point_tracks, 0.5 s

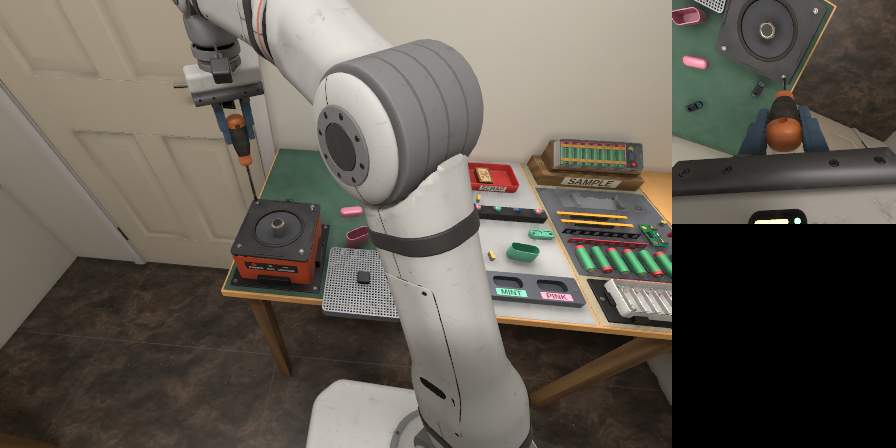R -180 -167 562, 0 67 74, -91 31 -28, 31. Base. Head 8 48. Camera 579, 0 -67 -74
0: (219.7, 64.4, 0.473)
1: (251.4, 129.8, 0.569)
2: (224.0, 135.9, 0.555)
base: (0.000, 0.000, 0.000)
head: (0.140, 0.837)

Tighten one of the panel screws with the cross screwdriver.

0: (217.9, 64.8, 0.471)
1: (238.6, 127.4, 0.574)
2: (234.1, 139.6, 0.547)
